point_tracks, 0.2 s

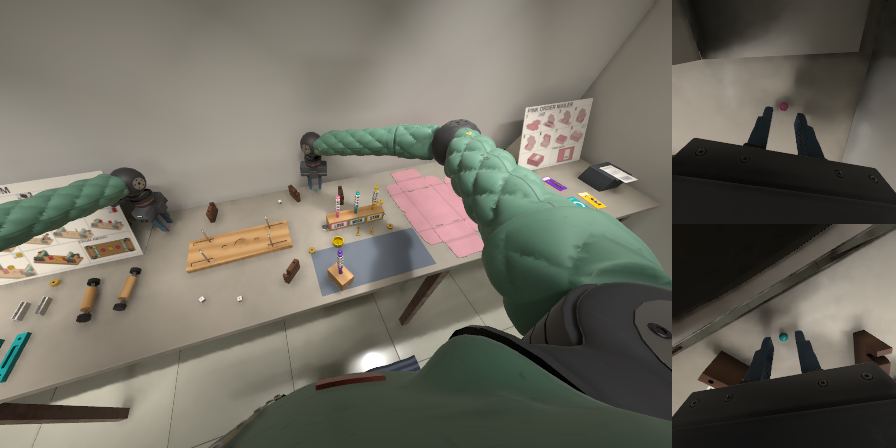R -94 -172 1019, 0 65 76, 100 -2 2, 31. L -655 2 865, 0 65 76, -2 -76 65, 31. Base. Head -17 49. Camera 695, 0 -65 -76
0: (312.4, 162.7, 0.928)
1: (308.8, 185.3, 1.019)
2: (320.0, 185.1, 1.020)
10: (145.2, 200.9, 0.774)
11: (168.4, 218.4, 0.882)
12: (162.1, 228.6, 0.848)
base: (0.000, 0.000, 0.000)
head: (-0.304, 0.852)

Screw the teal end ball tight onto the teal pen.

0: (312.6, 165.4, 0.939)
1: (309.0, 187.6, 1.029)
2: (320.0, 187.4, 1.030)
10: (145.2, 204.1, 0.782)
11: (168.2, 221.1, 0.890)
12: (161.9, 231.2, 0.857)
head: (-0.303, 0.852)
